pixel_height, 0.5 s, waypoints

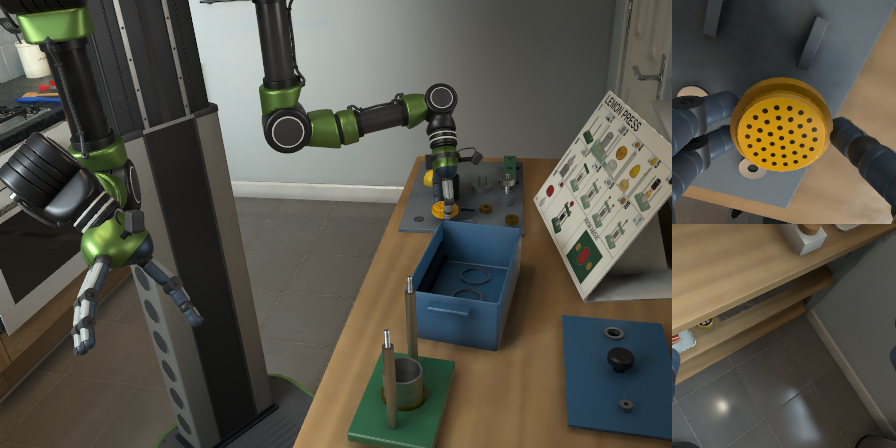R -286 454 621, 29 71 -64, -68 -32 -66, 126, tips 0 -75 146, 12 74 147, -12 74 147. L 190 660 1272, 0 100 -1, 1 -1 -100, 53, tips 0 35 145, 12 -35 146, -12 -35 146. Base. Camera 707, -4 47 88, 100 9 0

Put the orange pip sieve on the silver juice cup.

R141326253500500500500i500500500m500500500 L444197075500505500486t500490498i500510498m500510498 B500500500
